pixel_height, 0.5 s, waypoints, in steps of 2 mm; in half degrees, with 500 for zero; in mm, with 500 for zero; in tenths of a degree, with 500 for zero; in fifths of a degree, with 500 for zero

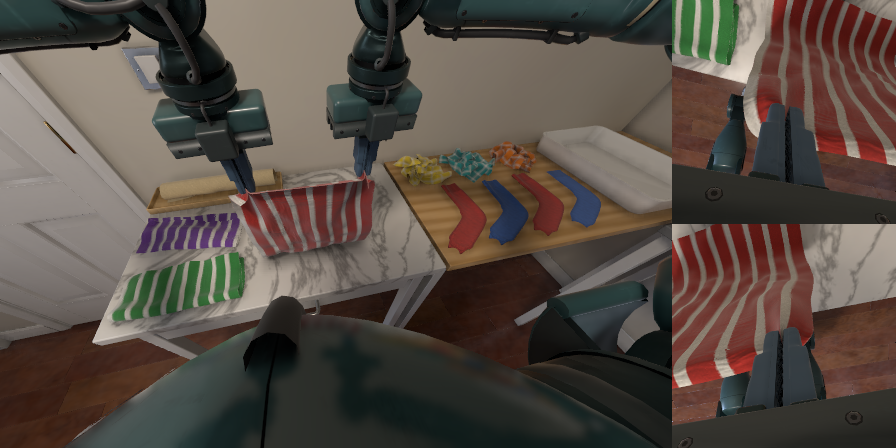R 44 216 314, -2 100 10, 97 0 25, 2. L -137 214 270, -1 99 11, 97 -2 26, 2. Base. Head -11 49. Camera 1353, 0 75 66, 100 0 0

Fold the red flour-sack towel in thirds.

R364146595501502500502 L217162596501503501501 B500500500
